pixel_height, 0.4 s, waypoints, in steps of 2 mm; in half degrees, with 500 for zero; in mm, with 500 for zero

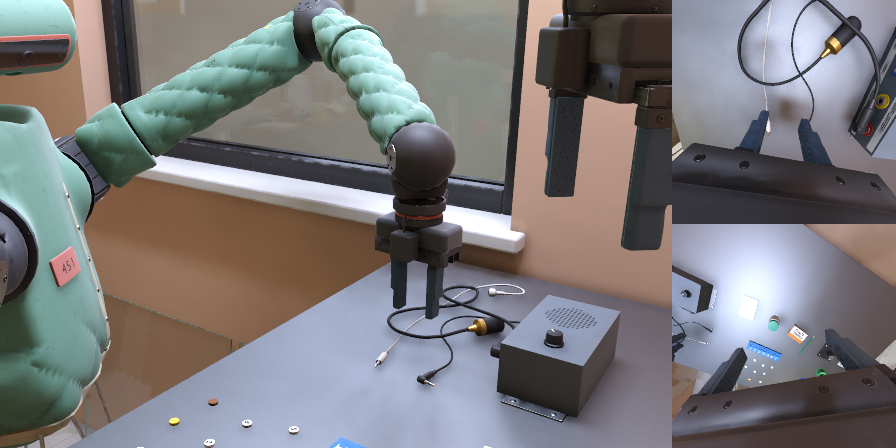R 176 123 435, 0 100 0, 9 0 -100, 110. L 110 386 850, 0 100 0, 77 0 -63, 42. Camera 1361, 0 30 95, 100 0 0

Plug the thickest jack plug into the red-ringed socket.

R595201620500500500500 L468292486500550500500
